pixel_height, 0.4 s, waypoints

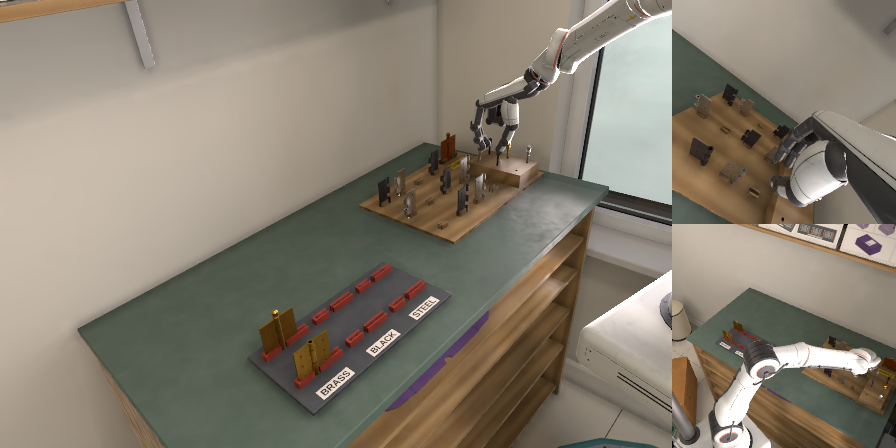R 365 523 1217, -5 100 5, -70 -8 71, 23, tips 21 44 177, 34 89 178, 8 89 177, -14 57 94, -31 56 84. Base. Camera 671, -6 51 86, 99 11 0

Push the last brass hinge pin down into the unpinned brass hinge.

R510127147501501500500t500500500i500500500m500500500r500500500l501500500 B500500500
